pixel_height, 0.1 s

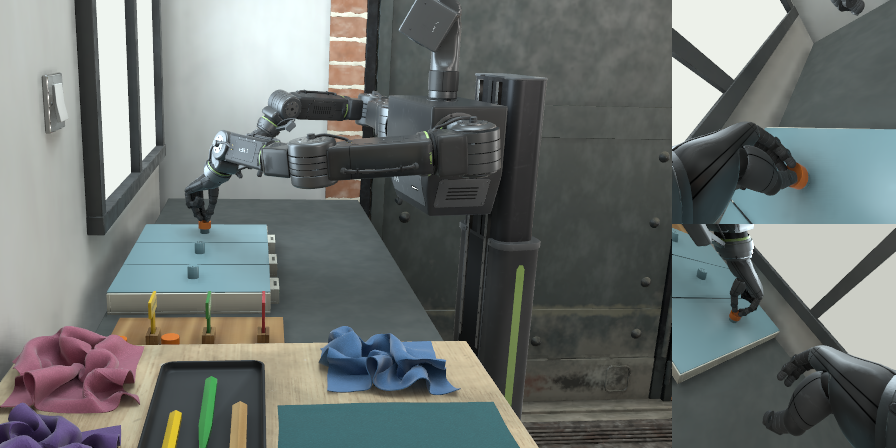R -215 349 1875, 0 100 -1, -93 0 -36, 39, tips 13 13 104, 20 65 105, 6 66 105, -9 34 55, -18 33 50. L -297 418 1671, 0 100 0, 83 0 -56, 2, tips 13 -33 104, 20 -47 105, 5 -47 105, -8 -34 55, -18 -33 50. Base. Camera 501, 1 25 97, 100 -3 0

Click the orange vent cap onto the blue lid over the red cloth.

R248172152500500500501t500500500r500500500l500500500 L204218076500500500501t500500500i500500500m500500500r500500499l501500500 B500500500
